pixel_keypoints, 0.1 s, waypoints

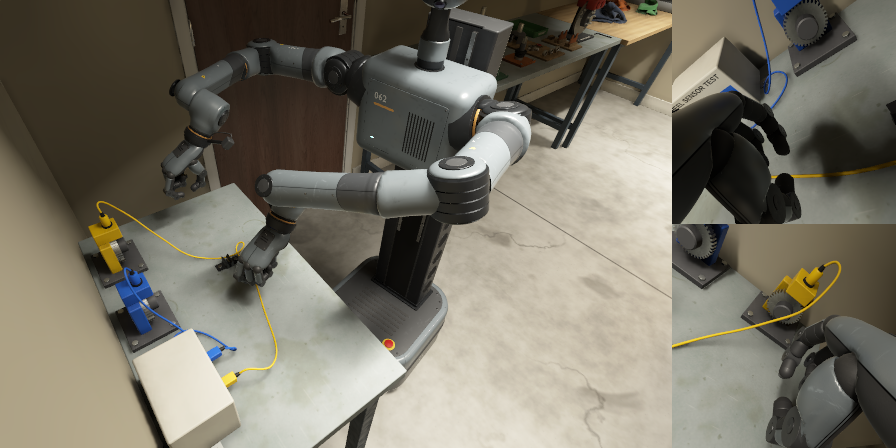R -378 -79 1007, -5 72 69, -81 38 -45, 9, tips 17 29 108, 26 64 109, 6 44 75, -13 41 67. L -174 120 898, -4 73 68, 63 -51 59, 8, tips 17 -29 107, 25 -63 109, 6 -44 75, -13 -40 67. Base. Camera 769, 5 -72 -69

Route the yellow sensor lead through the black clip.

R341393500356451498348455501t500499500i500499500m500500500r500499499 L415522506426571507414584503t500500500i499500500m500500500r500500500 B500500499
